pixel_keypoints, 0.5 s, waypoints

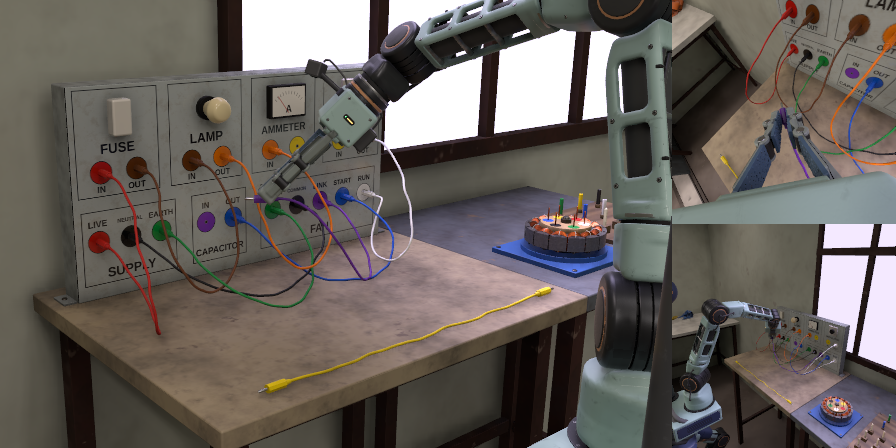R -93 -53 1275, -72 68 14, -4 -25 97, 11. Base. Camera 504, 2 -96 -28

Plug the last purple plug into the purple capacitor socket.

R472354511420428551428426541 B500500500
